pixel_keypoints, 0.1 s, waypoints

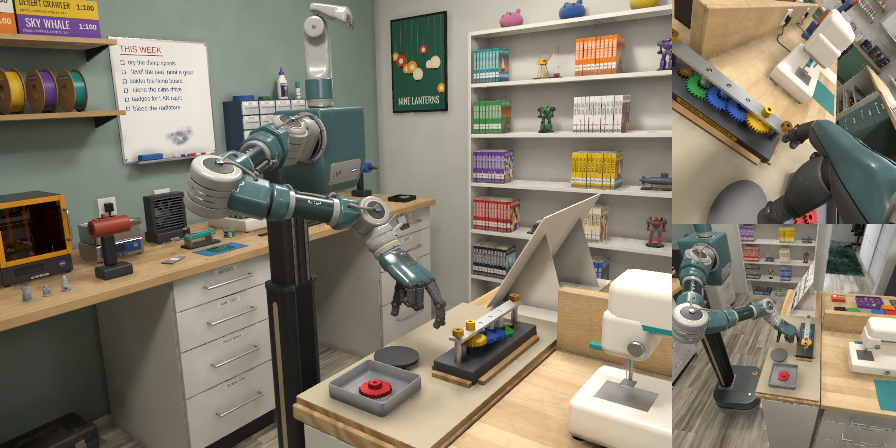R 164 186 1152, 4 98 20, 76 10 -64, 90, tips 15 -6 125, 24 100 126, 6 99 126, -10 41 66, -22 39 60. Base. Camera 550, -5 -98 -20

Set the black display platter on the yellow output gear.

R559590534539662535583683531t500494498i500506499m500508500r500500500l501500499 B500500500
